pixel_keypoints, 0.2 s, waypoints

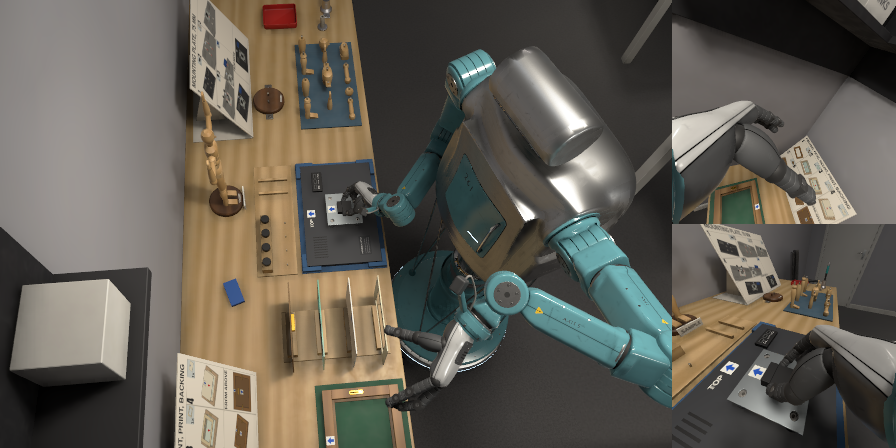R 27 -54 1740, -61 41 68, -10 -89 44, 18, tips 15 24 124, 15 69 125, 7 45 63. L 94 236 982, -88 17 44, -1 -94 34, 96, tips 15 12 123, 21 -106 124, 4 -106 125. Base. Camera 1591, 3 -44 -90

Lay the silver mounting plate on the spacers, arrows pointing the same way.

R534445503509478504507467501t501519495i503481495m500500500 L625702500554658500557764500 B500499500
